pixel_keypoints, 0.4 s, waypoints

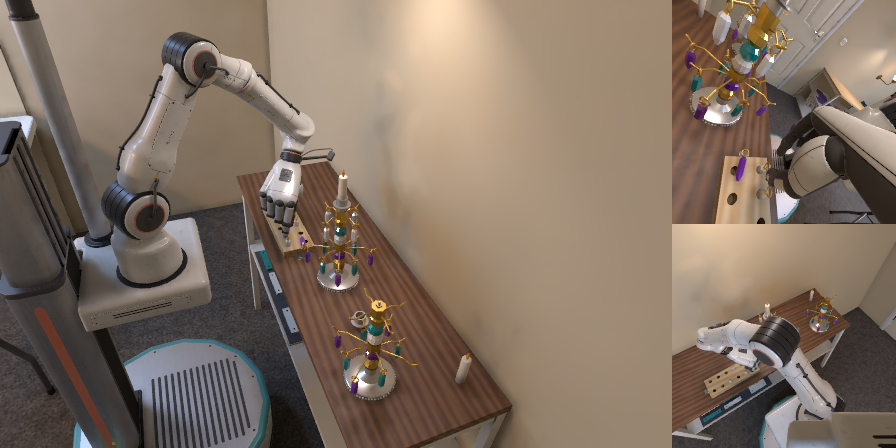R -154 5 1376, -16 80 58, -16 56 -82, 12, tips 30 42 177, 29 91 178, 8 58 92, -13 54 85, -30 54 77. Base. Camera 945, 3 -80 -60

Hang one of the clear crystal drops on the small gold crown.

R453453502450499499448505504t500500500i501500500m500499498r500500499l501500500 B500500500
